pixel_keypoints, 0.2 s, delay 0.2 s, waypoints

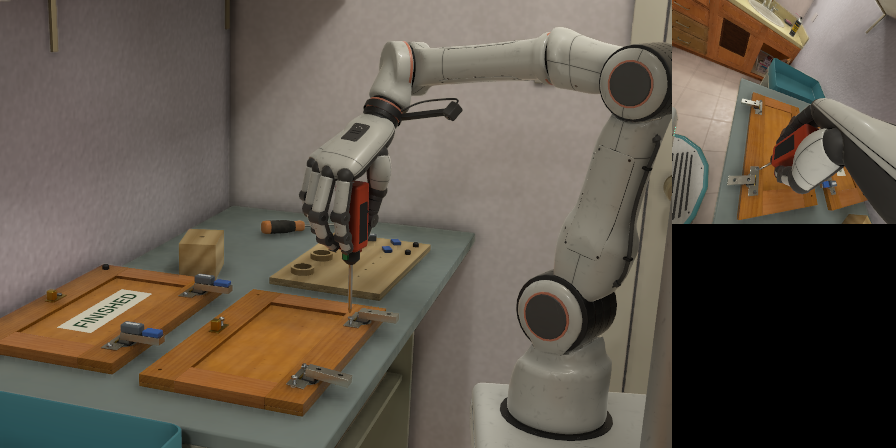R 29 21 1521, -3 96 27, -70 17 -70, 36, tips 11 38 175, 30 92 179, 7 98 179, -17 87 173, -40 90 155. Camera 1391, 3 -96 -26

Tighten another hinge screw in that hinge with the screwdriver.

R521413501527520497510527504t506535489i499478492m499485495r500500500
